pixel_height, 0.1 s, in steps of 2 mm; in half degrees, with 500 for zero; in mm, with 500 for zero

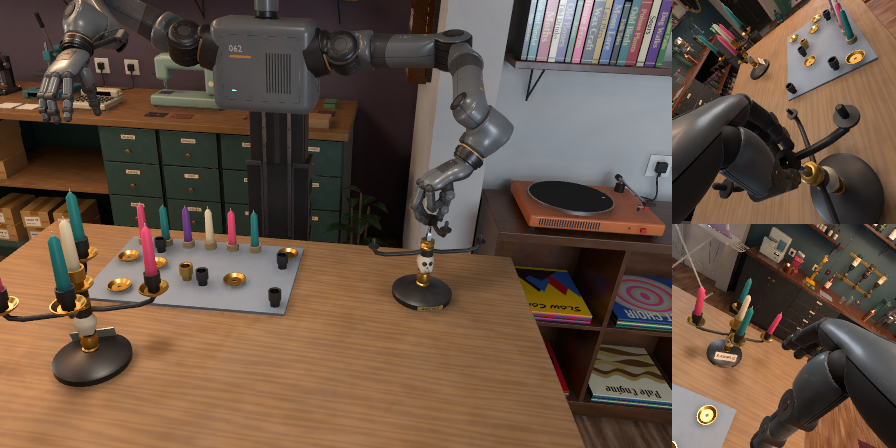R -534 302 1109, 11 98 -16, -18 -14 -97, 96, tips 17 -13 122, 29 106 123, 6 107 125, -18 107 121. L 226 489 1048, -1 100 -4, 96 2 27, 21, tips 16 -27 123, 25 -64 124, 6 -65 125, -13 -42 57. Camera 1557, 2 44 90, 100 -3 0

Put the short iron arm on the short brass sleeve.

R079112627 L429216532499500500485t502480494i499508498m500510496r500500500
